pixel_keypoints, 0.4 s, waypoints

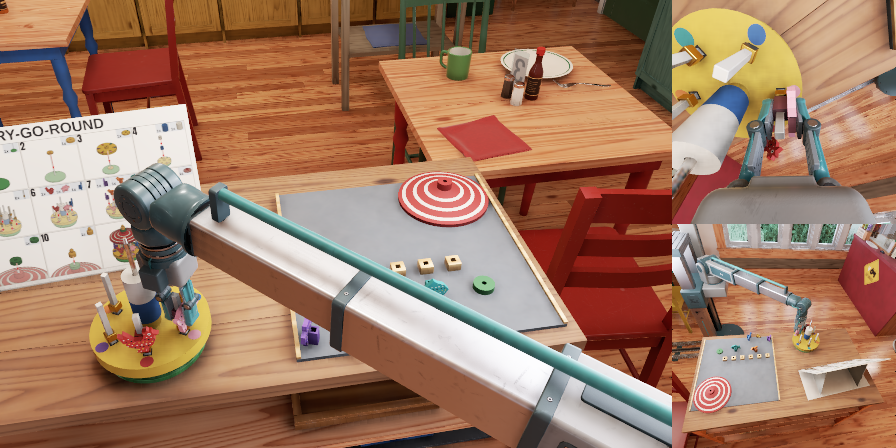R -246 139 930, 1 77 63, 94 21 -27, 24. Base. Camera 1649, -1 -78 -63

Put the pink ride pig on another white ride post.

R332550504336628502355636505 B500500500
